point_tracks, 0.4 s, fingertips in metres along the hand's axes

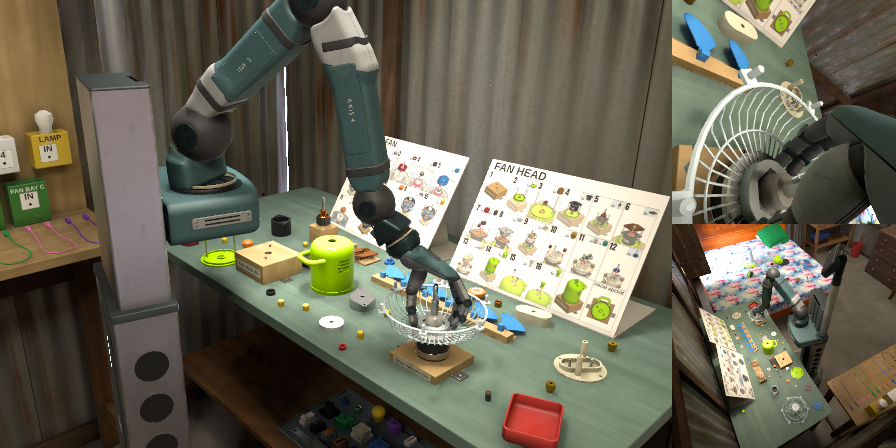R 179 170 1091, -1 100 8, 100 1 -6, 55, tips 15 9 125, 21 77 125, 4 80 126. Base. Camera 615, 0 -94 -33
0: (435.8, 251.4, 1.081)
1: (413.5, 317.0, 1.093)
2: (455.2, 317.9, 1.089)
3 thumb: (0.015, 0.009, 0.125)
4 index: (0.021, 0.077, 0.125)
5 middle: (0.004, 0.080, 0.126)
base: (0.000, 0.000, 0.000)

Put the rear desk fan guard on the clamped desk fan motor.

0: (436.2, 252.6, 1.081)
1: (408.9, 318.0, 1.093)
2: (460.0, 319.3, 1.088)
3 thumb: (0.015, 0.003, 0.125)
4 index: (0.021, 0.093, 0.125)
5 middle: (0.004, 0.087, 0.126)
